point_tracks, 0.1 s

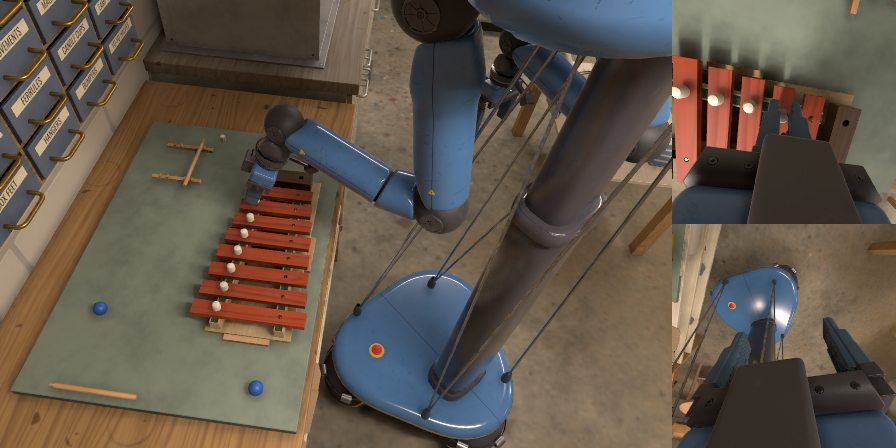R 377 -255 1238, -4 61 79, 83 -42 37, 94. L -180 -64 1089, -38 53 76, 13 -78 61, 15. Base. Camera 930, 4 -61 -79
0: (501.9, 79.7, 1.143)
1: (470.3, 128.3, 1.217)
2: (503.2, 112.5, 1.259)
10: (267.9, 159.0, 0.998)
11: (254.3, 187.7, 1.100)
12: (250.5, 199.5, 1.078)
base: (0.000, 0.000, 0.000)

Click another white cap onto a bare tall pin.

0: (501.8, 79.7, 1.143)
1: (470.3, 128.3, 1.217)
2: (503.2, 112.5, 1.259)
10: (268.0, 160.7, 1.002)
11: (253.7, 191.6, 1.099)
12: (251.6, 198.4, 1.087)
